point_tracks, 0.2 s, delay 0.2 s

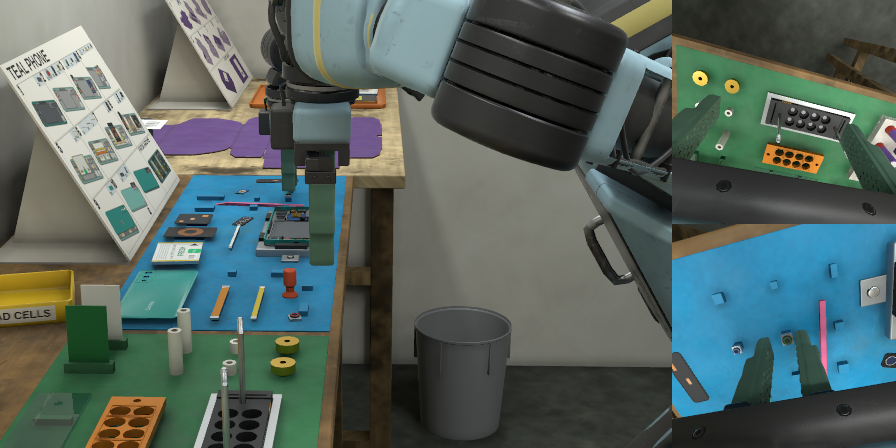R -74 -68 1734, 1 96 29, -4 29 -96, 21. L -12 5 988, 0 95 30, 0 30 -95, 110. Base. Camera 477, 0 -96 -29
0: (287.0, 105.2, 1.699)
1: (289.5, 176.7, 1.754)
2: (287.4, 183.4, 1.714)
10: (321.6, 97.1, 0.952)
11: (320.8, 251.9, 0.926)
12: (322.6, 207.8, 1.050)
base: (0.000, 0.000, 0.000)

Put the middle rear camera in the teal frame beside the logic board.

0: (287.3, 108.5, 1.699)
1: (289.8, 179.8, 1.755)
2: (287.7, 186.6, 1.715)
10: (321.8, 97.0, 0.952)
11: (321.0, 251.9, 0.926)
12: (322.8, 207.8, 1.050)
